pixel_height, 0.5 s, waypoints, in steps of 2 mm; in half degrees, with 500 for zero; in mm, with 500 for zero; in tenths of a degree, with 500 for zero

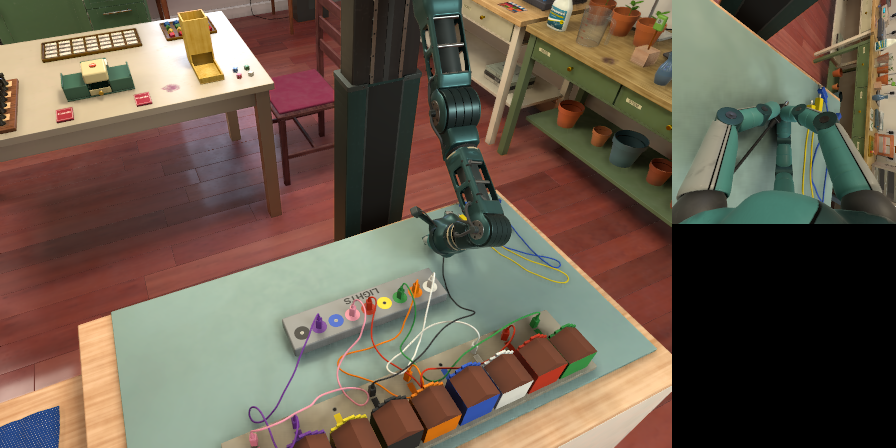R 267 830 835, 14 60 79, 90 -40 15, 4, tips 0 -14 152, 3 2 150, -12 7 153. Base. Camera 1708, 0 70 72, 100 0 0

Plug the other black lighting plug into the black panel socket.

R449225459500500500496t500507497i497498498m508495496 B500500500
